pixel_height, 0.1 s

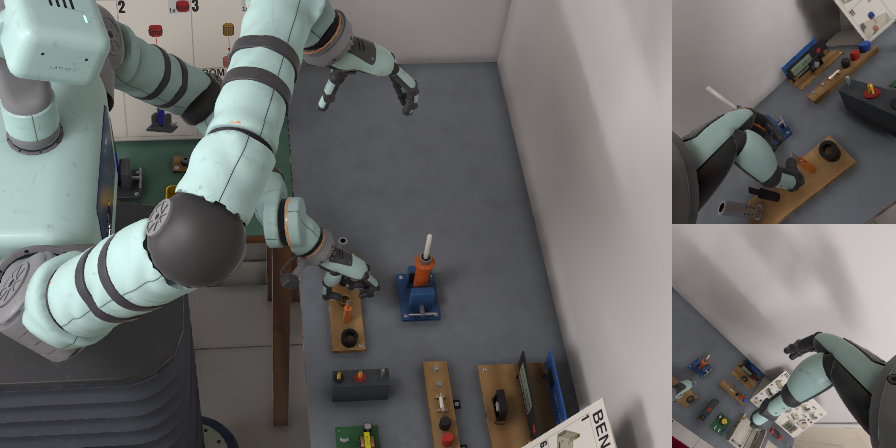R 76 922 880, 0 100 0, 100 0 8, 81, tips 13 -10 103, 18 89 104, 3 90 105. L 90 1483 968, 7 99 -13, -100 6 -7, 16, tips 14 -19 91, 14 -59 92, 5 -36 62. Base. Camera 1561, 4 80 60, 100 -4 0

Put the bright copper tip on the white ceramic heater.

R364102639 L348304057500500500496t500499500i500505500m500500499 B500500500
